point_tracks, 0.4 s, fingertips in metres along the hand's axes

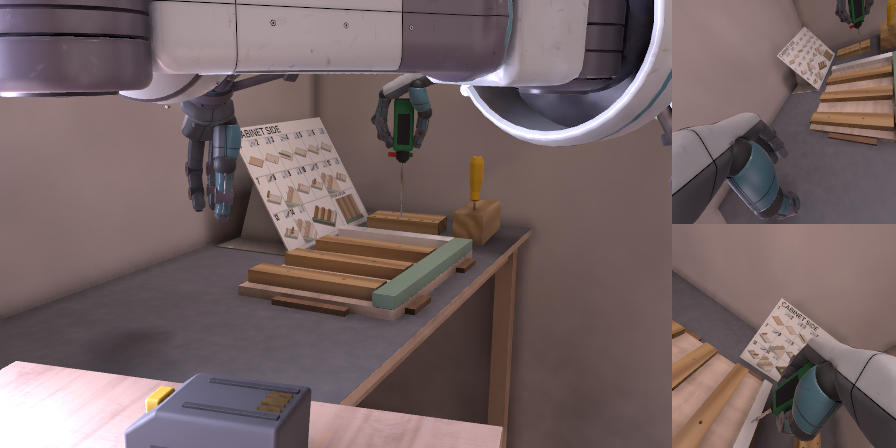R 138 -178 1566, -1 96 27, -89 -13 43, 37, tips 12 28 152, 30 81 154, 7 91 155. L -171 -31 1054, 0 98 21, 38 20 -90, 60, tips 21 -18 154, 29 -98 155, 6 -98 154. Base. Camera 1259, 0 -98 -21
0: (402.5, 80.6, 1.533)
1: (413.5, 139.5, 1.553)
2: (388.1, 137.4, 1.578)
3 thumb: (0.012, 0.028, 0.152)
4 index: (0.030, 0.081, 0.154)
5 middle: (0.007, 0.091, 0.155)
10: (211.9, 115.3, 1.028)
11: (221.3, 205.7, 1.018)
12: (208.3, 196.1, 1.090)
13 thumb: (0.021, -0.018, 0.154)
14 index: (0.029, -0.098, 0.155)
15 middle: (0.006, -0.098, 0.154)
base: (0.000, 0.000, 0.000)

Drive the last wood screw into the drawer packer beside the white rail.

0: (400.5, 87.2, 1.441)
1: (408.9, 149.4, 1.464)
2: (389.0, 147.8, 1.482)
3 thumb: (0.016, 0.061, 0.143)
4 index: (0.029, 0.062, 0.148)
5 middle: (0.007, 0.076, 0.150)
10: (212.0, 115.7, 1.028)
11: (221.3, 206.1, 1.018)
12: (208.3, 196.5, 1.089)
13 thumb: (0.022, -0.018, 0.154)
